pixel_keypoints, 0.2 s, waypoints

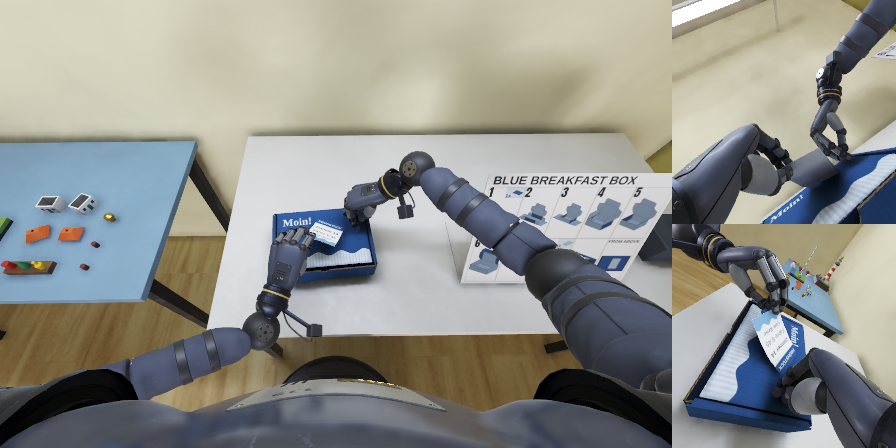R 56 0 746, -5 61 79, -99 -14 5, 0, tips 14 57 118, 21 45 123, 4 44 121, -12 50 121, -27 53 110. L -61 35 666, 28 -46 84, -15 84 52, 0, tips 16 -44 123, 21 -54 125, 4 -55 125, -12 -50 122, -28 -52 109. Base. Head 0 58. Camera 725, 0 -52 -85

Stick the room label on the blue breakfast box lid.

R525453508526501506515499507t506523484i498483490m501495498r500502501l500501500 L451559494473519494473508494t501487495i500509497m500505498r500500500l500499500 E501500
